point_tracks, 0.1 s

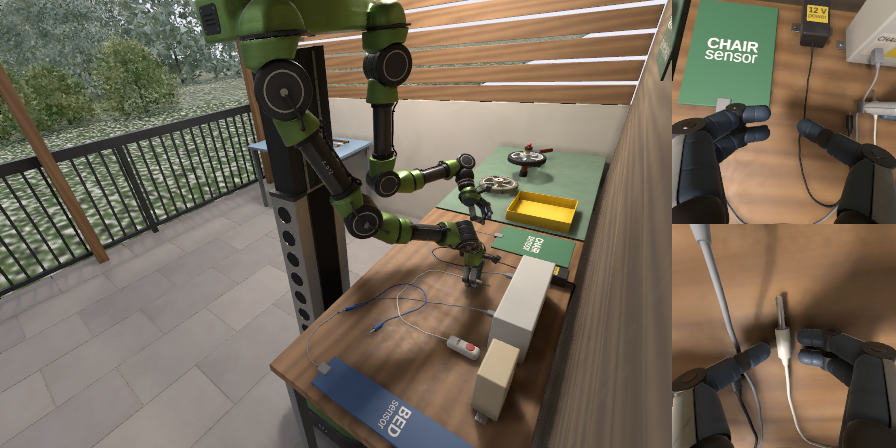R 489 203 1107, 23 89 39, -63 44 -64, 26, tips 0 -22 129, 12 21 131, -12 21 131. L 571 -8 1208, 53 84 5, -63 44 -64, 26, tips 0 22 129, 12 -21 131, -12 -21 130. Base. Camera 1574, -9 -86 -50
0: (472.8, 251.8, 1.060)
1: (477.2, 277.5, 1.122)
2: (472.6, 284.9, 1.092)
3: (0.000, -0.022, 0.129)
4: (0.012, 0.021, 0.131)
5: (-0.012, 0.021, 0.131)
10: (468.7, 194.2, 1.202)
11: (482.8, 223.6, 1.193)
12: (486.7, 218.4, 1.223)
13: (0.000, 0.022, 0.129)
14: (0.012, -0.021, 0.131)
15: (-0.012, -0.021, 0.130)
base: (0.000, 0.000, 0.000)

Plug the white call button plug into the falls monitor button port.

0: (472.8, 251.8, 1.060)
1: (476.8, 278.3, 1.119)
2: (473.1, 284.2, 1.095)
3: (0.000, -0.017, 0.129)
4: (0.012, 0.016, 0.131)
5: (-0.012, 0.016, 0.131)
10: (468.7, 194.2, 1.202)
11: (482.8, 223.6, 1.193)
12: (486.7, 218.3, 1.223)
14: (0.012, -0.022, 0.130)
15: (-0.012, -0.022, 0.130)
